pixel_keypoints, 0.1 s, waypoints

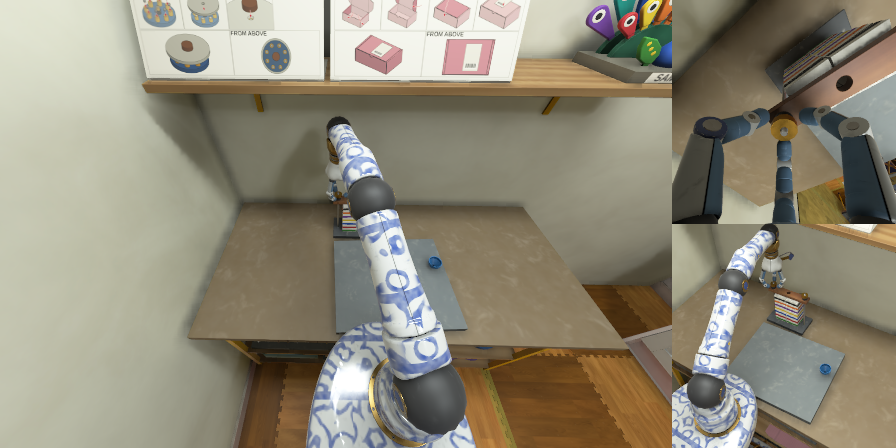R 9 -116 857, 0 65 76, 41 69 -60, 38, tips 0 -27 146, 24 14 146, -23 14 147. Base. Camera 777, 0 -66 -75

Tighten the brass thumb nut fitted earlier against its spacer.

R501408484499443482503454489t500501500i499499500m500500500 B500500500
